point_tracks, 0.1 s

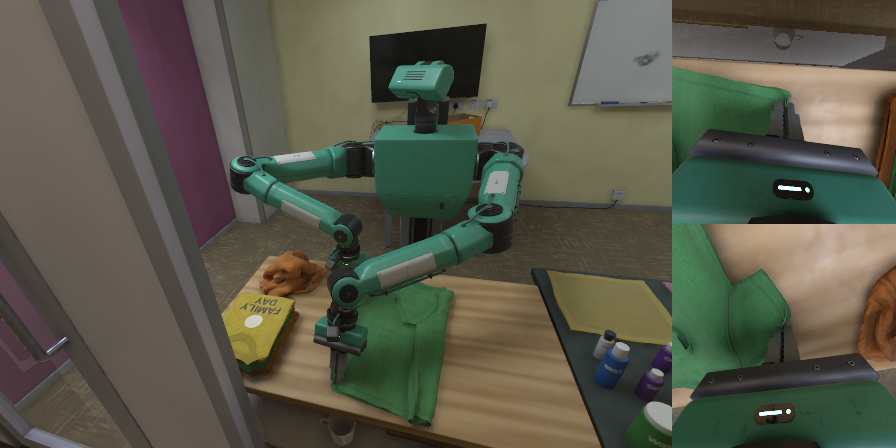R 46 198 980, 7 87 48, -92 -13 37, 3. L 3 343 715, -8 99 14, -92 -13 38, 4. Base. Camera 1458, -7 -88 -48
0: (347.7, 254.7, 0.923)
1: (353.3, 287.3, 0.976)
2: (346.5, 285.8, 0.985)
10: (340.5, 324.1, 0.698)
11: (331.4, 372.3, 0.720)
12: (341.1, 375.6, 0.711)
base: (0.000, 0.000, 0.000)

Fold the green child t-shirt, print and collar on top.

0: (347.9, 255.6, 0.924)
1: (353.0, 288.0, 0.978)
2: (347.0, 286.7, 0.985)
10: (341.0, 325.2, 0.698)
11: (331.5, 373.2, 0.721)
12: (342.2, 376.8, 0.710)
